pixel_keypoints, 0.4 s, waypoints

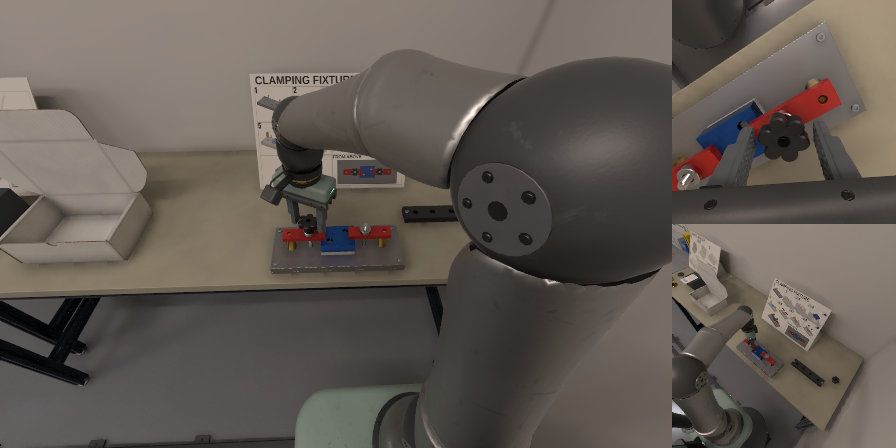R -59 -5 594, 0 67 75, -91 -30 27, 51. Camera 547, 0 -66 -75

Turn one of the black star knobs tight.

R467428498489498510455491489
